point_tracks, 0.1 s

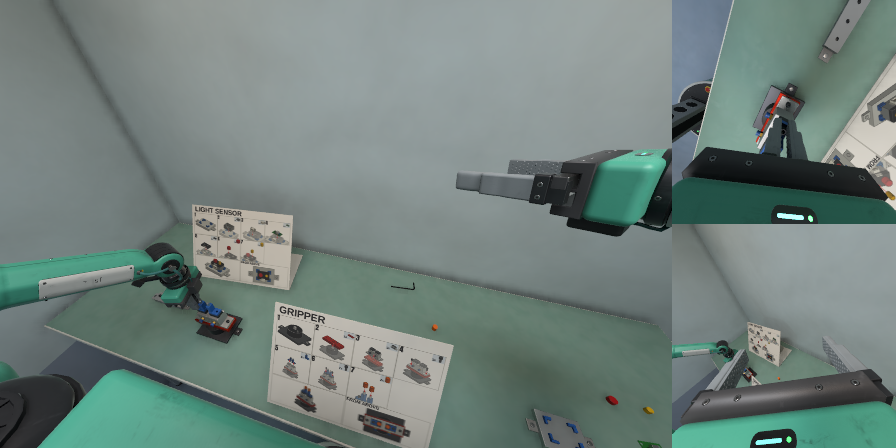R 201 -63 280, -51 -27 82, 86 -24 46, 110. L -442 252 708, 0 77 64, -1 -64 77, 8. Base. Head 15 40. Camera 1637, 0 -77 -64
0: (658.0, 184.5, 0.182)
1: (465.1, 180.4, 0.250)
2: (520.6, 166.0, 0.310)
10: (178.1, 279.5, 0.631)
11: (197.3, 298.7, 0.719)
12: (193.1, 306.9, 0.697)
base: (0.000, 0.000, 0.000)
head: (0.267, 0.690)

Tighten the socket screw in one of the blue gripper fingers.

0: (657.4, 184.6, 0.182)
1: (465.0, 180.3, 0.251)
2: (520.4, 166.0, 0.310)
10: (178.9, 278.6, 0.633)
11: (198.9, 299.1, 0.717)
12: (193.1, 304.3, 0.703)
